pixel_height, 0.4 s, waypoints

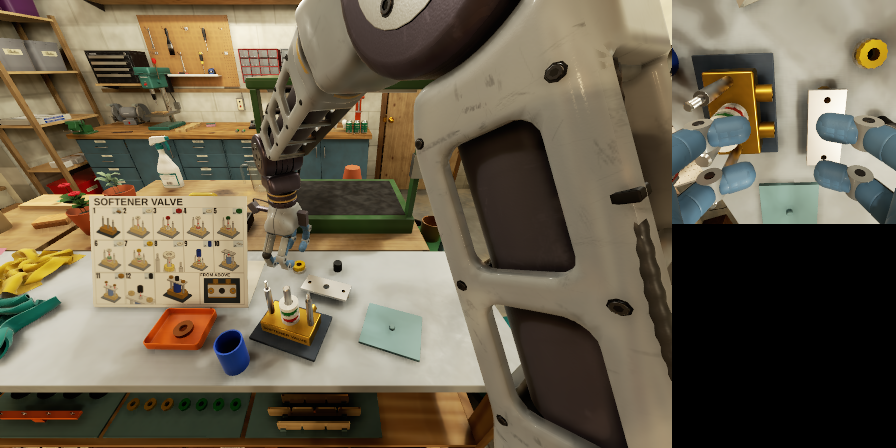R -111 384 452, -1 100 0, 33 0 94, 41, tips 18 -28 131, 18 29 131, -18 28 130, -18 -28 131. Camera 551, 0 54 84, 100 0 0

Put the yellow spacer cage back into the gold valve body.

R297255067501500500501t500500500i500500500m500500500r500500500
